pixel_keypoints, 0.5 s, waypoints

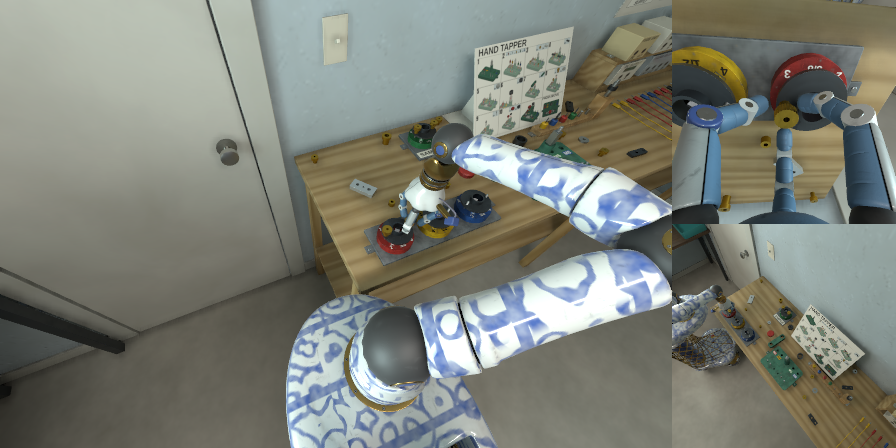R 195 -8 736, -9 56 82, -99 -10 -4, 36, tips 0 -26 146, 23 10 146, -23 14 147. Base. Head -22 55. Camera 676, 0 -57 -82

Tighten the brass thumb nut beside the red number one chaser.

R593432443585484450566478456t500500500i499503501m500499500 B500500500
